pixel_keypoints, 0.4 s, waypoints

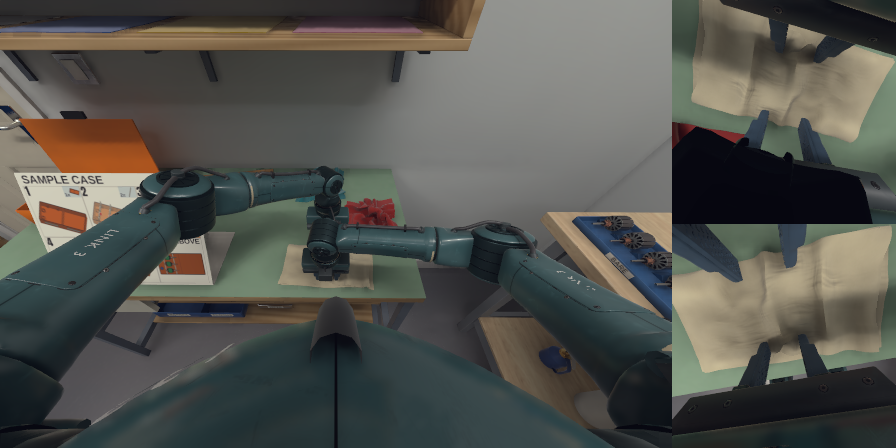R -24 143 620, -1 56 83, 100 2 0, 40. L -23 58 670, -1 77 64, -100 -1 0, 42. Base. Head 0 48. Camera 575, 0 -67 -74

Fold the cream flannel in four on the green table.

R489549482 B500500500 E500500
